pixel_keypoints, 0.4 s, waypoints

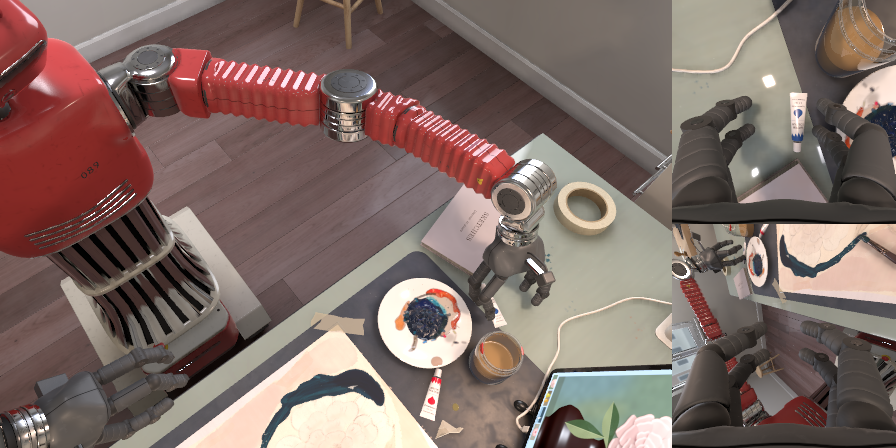R -223 205 633, 61 -8 79, -50 73 46, 36, tips 18 -26 146, 18 26 146, -18 26 146, -18 -26 146. L 304 133 869, 12 78 62, -95 26 -15, 72, tips 18 44 147, 18 -44 147, -18 -44 147, -18 44 147. Camera 1603, -1 -51 -86

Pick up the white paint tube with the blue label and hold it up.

R232789500334717502322752498t500500501i500500500m500500500r500500500 L675538509643624508692601509t500500500i500500499m500500499r500500499
